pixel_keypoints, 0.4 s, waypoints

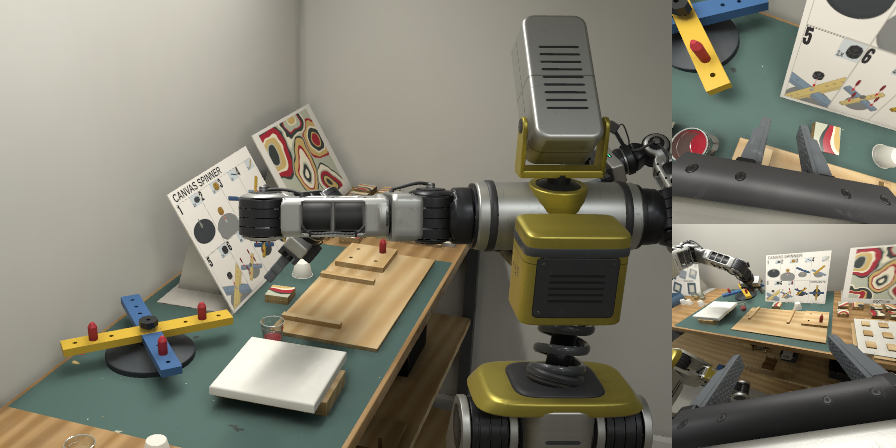R 522 -99 1989, -94 32 10, -6 -45 89, 110. L -134 103 1891, -60 68 41, 25 -34 91, 35. Base. Camera 877, 1 -94 -35

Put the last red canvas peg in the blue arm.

R778408500 L507493550486535557472546563 B500500500
